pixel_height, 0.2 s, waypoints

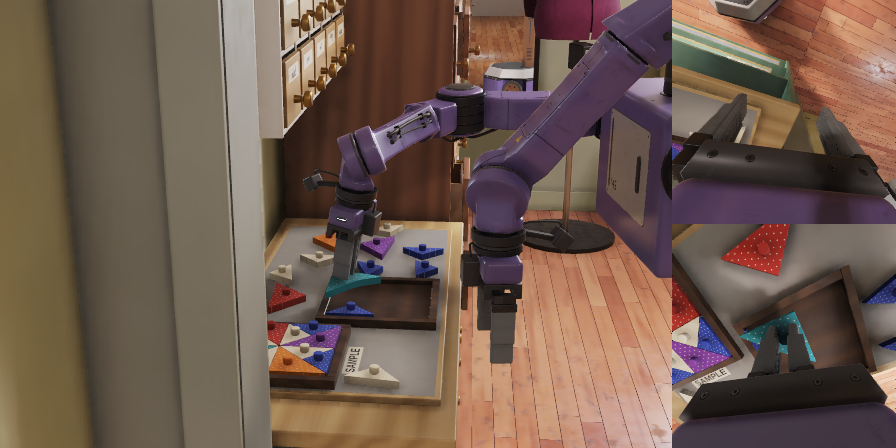R 5 581 1559, -15 99 8, 40 -1 91, 15. L 202 542 1185, 0 100 0, 2 0 -100, 94. Base. Camera 666, -1 31 95, 100 2 0

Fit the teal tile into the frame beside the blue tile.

R341274075500498501499 L493336124 B500500500
